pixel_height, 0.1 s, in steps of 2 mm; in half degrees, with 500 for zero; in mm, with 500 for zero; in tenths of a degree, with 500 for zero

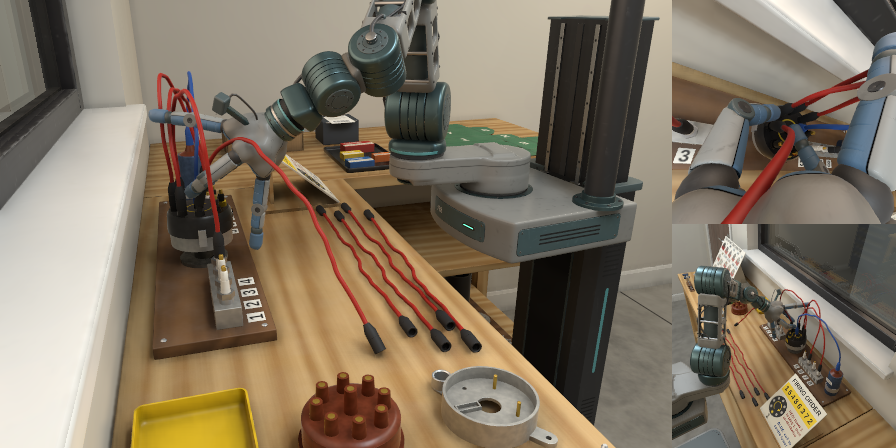R -218 264 863, -80 59 8, 15 7 99, 21, tips 0 -20 158, 124 0 138, 0 20 158, -124 0 138. Base. Camera 1283, -1 36 93, 100 2 0

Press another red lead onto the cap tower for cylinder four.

R199184510500500500497t500503500i500500500m500497500r500500500 B500500500
